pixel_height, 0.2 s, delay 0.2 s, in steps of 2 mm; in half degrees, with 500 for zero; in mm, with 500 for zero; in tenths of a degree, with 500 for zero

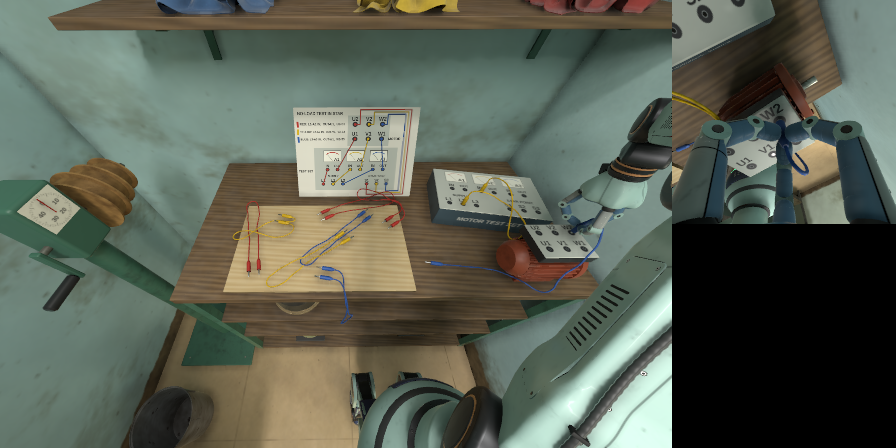R 605 449 328, 10 98 -17, 47 -20 -86, 7, tips 0 -12 132, 9 5 132, -10 6 132. Base. Camera 1521, 0 80 60, 100 0 0

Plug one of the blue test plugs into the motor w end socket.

R576230531499501500493t500514490i483491485m518489485 B500500500
